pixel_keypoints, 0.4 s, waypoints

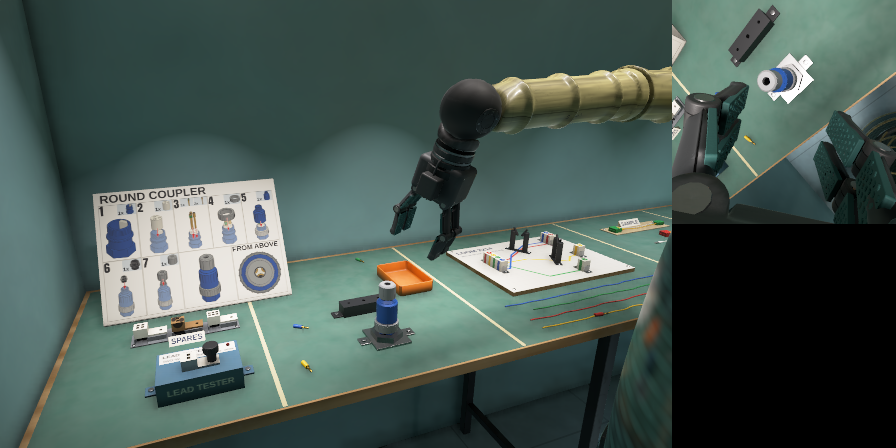R 148 20 763, -21 81 55, 70 51 -49, 70. Camera 496, -2 -95 -31

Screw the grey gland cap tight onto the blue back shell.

R613423484567491488608534489
